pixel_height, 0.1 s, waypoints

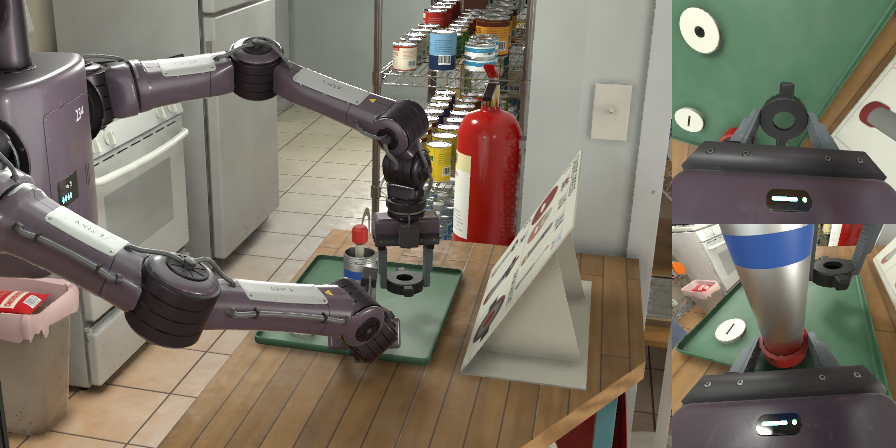R 39 704 1378, -4 44 90, 100 0 4, 67. L 121 658 1491, 1 100 0, 100 -1 8, 65. Base. Camera 729, 0 35 94, 100 0 0

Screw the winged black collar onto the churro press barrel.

R359332025500500500490 L391217203500439500491 B500500500
